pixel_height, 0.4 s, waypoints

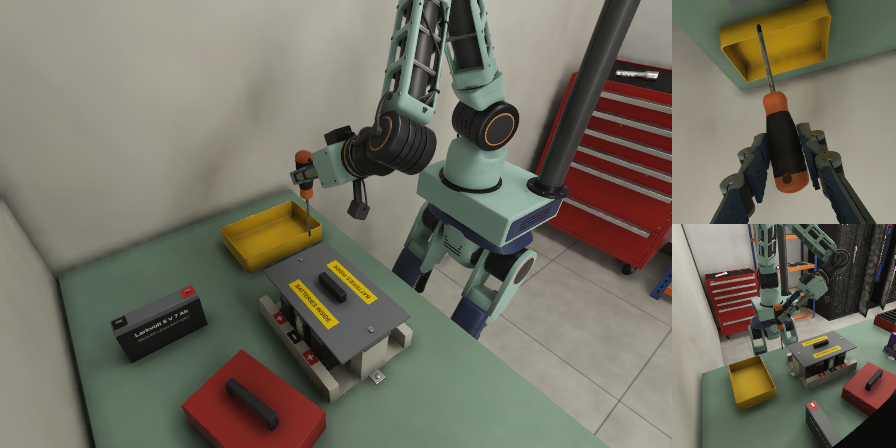R -54 357 631, -49 54 68, -81 1 -59, 32. Base. Camera 636, 0 61 80, 100 0 0

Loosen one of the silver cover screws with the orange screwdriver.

R289192260498499499468 B500500500
